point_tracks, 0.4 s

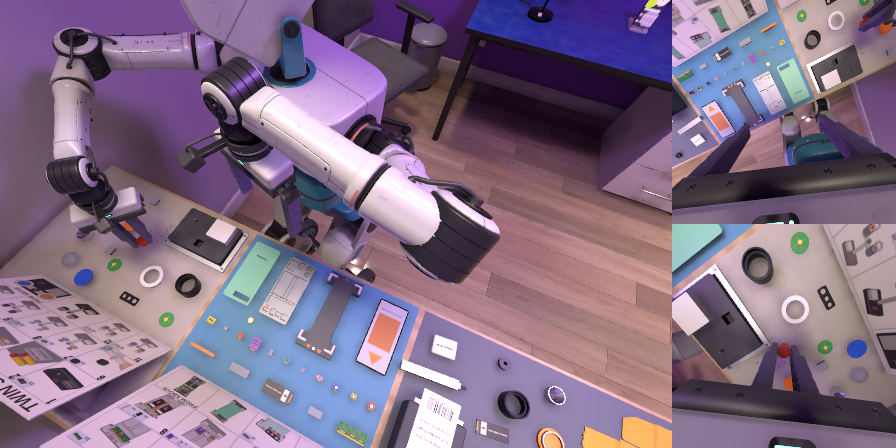R -492 40 834, -2 50 86, -91 34 -22, 23. L -125 -32 622, -2 49 87, -72 -61 33, 128. Base. Camera 826, 2 -49 -87
0: (113.6, 213.9, 0.731)
1: (148.8, 235.9, 0.839)
2: (131.2, 241.9, 0.830)
10: (256.3, 165.0, 0.518)
11: (243.6, 183.9, 0.647)
12: (295.3, 230.3, 0.598)
base: (0.000, 0.000, 0.000)

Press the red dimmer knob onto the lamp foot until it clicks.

0: (151.1, 190.0, 0.762)
1: (178.6, 214.6, 0.869)
2: (166.3, 218.8, 0.862)
10: (256.3, 165.0, 0.518)
11: (243.5, 183.9, 0.647)
12: (295.3, 230.3, 0.598)
